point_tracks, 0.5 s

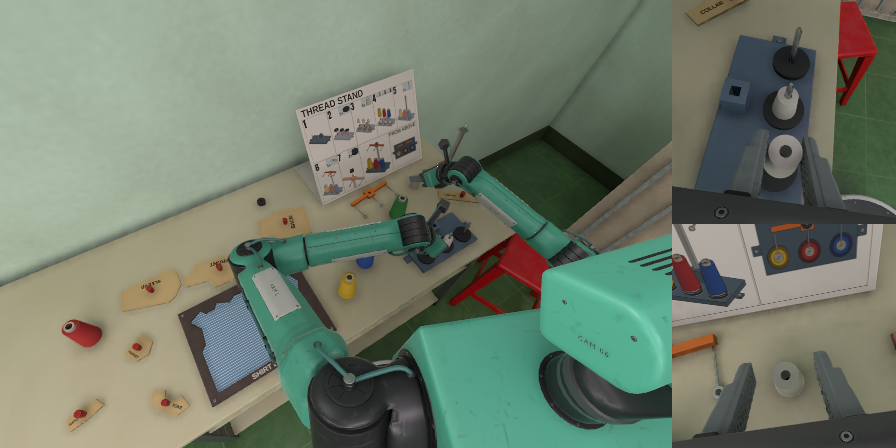R 291 -169 1147, -40 -8 91, 84 -42 33, 50. L 288 45 945, 53 12 84, 54 71 -44, 27. Base. Camera 913, 5 -55 -83
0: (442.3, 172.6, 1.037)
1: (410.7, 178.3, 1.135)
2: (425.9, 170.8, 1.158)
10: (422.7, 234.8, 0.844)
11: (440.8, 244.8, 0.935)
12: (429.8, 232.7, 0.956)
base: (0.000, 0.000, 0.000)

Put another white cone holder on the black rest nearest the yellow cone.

0: (437.6, 178.2, 1.067)
1: (407.2, 183.3, 1.165)
2: (422.1, 175.9, 1.188)
10: (417.7, 244.3, 0.884)
11: (434.8, 252.2, 0.976)
12: (425.7, 241.9, 0.994)
